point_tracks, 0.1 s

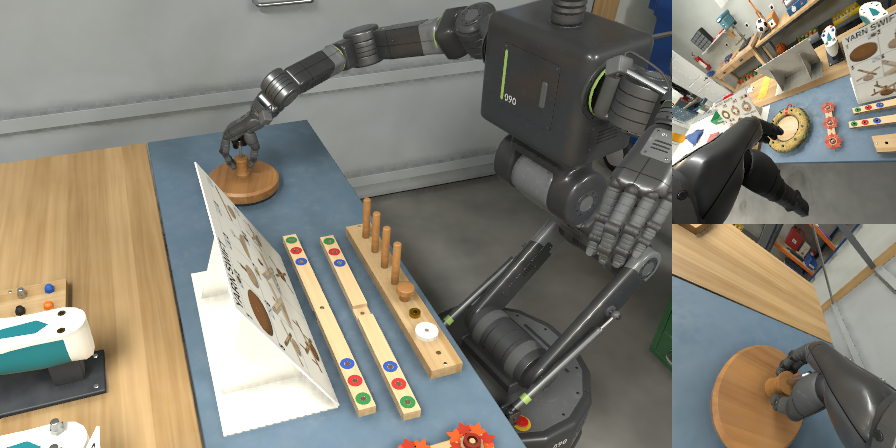R -233 -152 1565, 0 81 58, -100 -5 7, 27, tips 15 26 124, 24 67 126, 7 68 125, -10 41 57, -22 42 51. L 361 7 803, -1 82 58, 70 -41 59, 96, tips 15 12 123, 21 -106 124, 4 -106 125, -13 -107 122, -28 -104 102. Base. Camera 852, 0 -82 -58
0: (236.5, 118.0, 1.495)
1: (250.3, 162.3, 1.563)
2: (231.8, 161.6, 1.566)
3: (0.015, 0.026, 0.124)
4: (0.024, 0.067, 0.126)
5: (0.007, 0.068, 0.125)
6: (-0.010, 0.041, 0.057)
7: (-0.022, 0.042, 0.051)
10: (645.2, 144.8, 0.734)
11: (636.9, 210.4, 0.837)
12: (597.0, 247.9, 0.769)
13: (0.015, 0.012, 0.123)
14: (0.021, -0.106, 0.124)
15: (0.004, -0.106, 0.125)
16: (-0.013, -0.107, 0.122)
17: (-0.028, -0.104, 0.102)
base: (0.000, 0.000, 0.000)

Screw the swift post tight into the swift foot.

0: (237.0, 117.7, 1.495)
1: (251.7, 160.1, 1.572)
2: (230.8, 163.7, 1.557)
3: (0.015, 0.022, 0.125)
4: (0.024, 0.070, 0.126)
5: (0.007, 0.071, 0.125)
6: (-0.010, 0.041, 0.056)
7: (-0.021, 0.041, 0.051)
10: (645.1, 145.1, 0.734)
11: (636.8, 210.8, 0.837)
12: (596.9, 248.3, 0.769)
